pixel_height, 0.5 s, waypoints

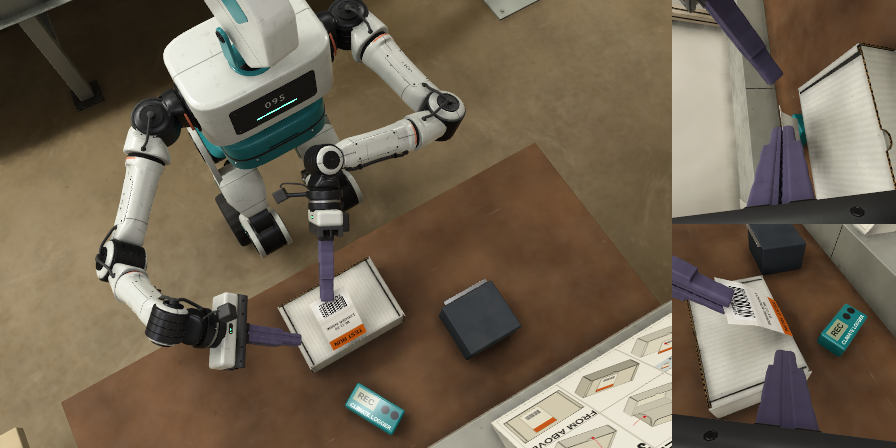R -146 1192 213, 73 68 1, 1 0 -100, 0. L -81 1178 298, 0 43 -91, -22 88 41, 0. Base. Camera 1330, -5 93 35, 100 5 0

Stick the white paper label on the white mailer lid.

R299338136500500500501 L324291134500499500499 B500500500
